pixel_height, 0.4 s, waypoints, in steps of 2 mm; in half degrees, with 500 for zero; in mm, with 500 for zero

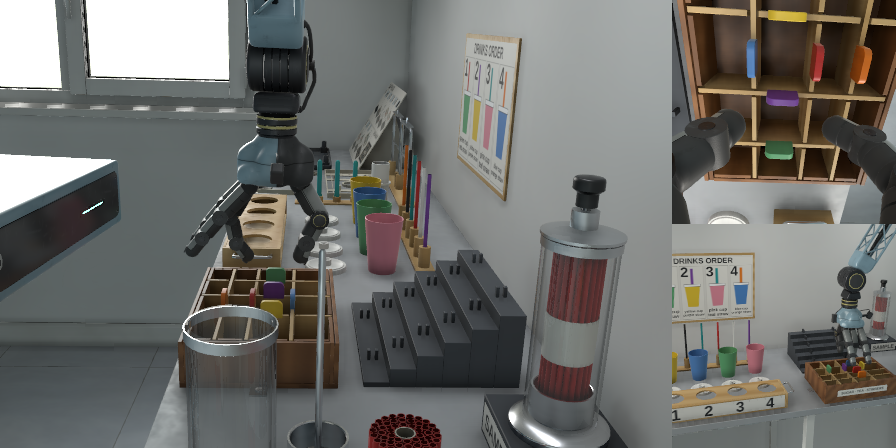R -85 339 1028, -2 100 0, -100 -2 -5, 59, tips 0 -42 176, 30 118 162, 0 40 178, -30 118 162. Camera 1323, 1 28 96, 100 -3 0

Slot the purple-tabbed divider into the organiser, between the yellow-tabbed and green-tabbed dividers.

R273207524500500500505t500497500i500506495m500503500r500506495
